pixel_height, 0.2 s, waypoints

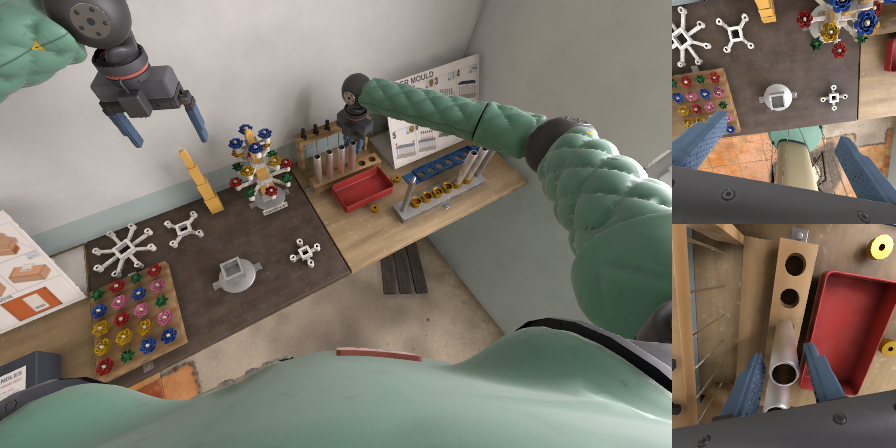R 59 702 737, 0 100 0, 77 1 -64, 40. L -310 376 420, 0 100 0, 99 0 12, 110. Base. Camera 840, 0 85 52, 100 0 0

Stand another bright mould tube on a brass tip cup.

R352146139500500500460 L169136464 B500500500
